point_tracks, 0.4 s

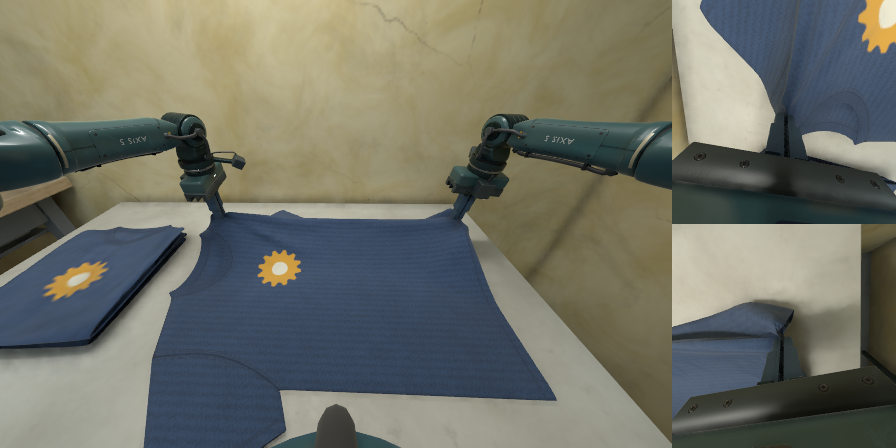R 312 -25 576, -9 75 65, 100 7 6, 3. L -304 -28 582, 0 76 65, 0 65 -76, 3. Base. Head 0 34. Camera 1207, 0 -82 -57
0: (480.6, 170.9, 0.498)
1: (452.2, 212.8, 0.576)
2: (460.7, 213.4, 0.577)
10: (200.2, 169.8, 0.505)
11: (216.3, 214.8, 0.574)
12: (219.8, 209.4, 0.591)
base: (0.000, 0.000, 0.000)
head: (0.001, 0.601)

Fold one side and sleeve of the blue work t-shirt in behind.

0: (485.8, 157.1, 0.481)
1: (456.3, 202.3, 0.558)
2: (464.1, 202.9, 0.559)
10: (195.6, 156.1, 0.487)
11: (213.0, 203.8, 0.557)
12: (216.2, 199.3, 0.573)
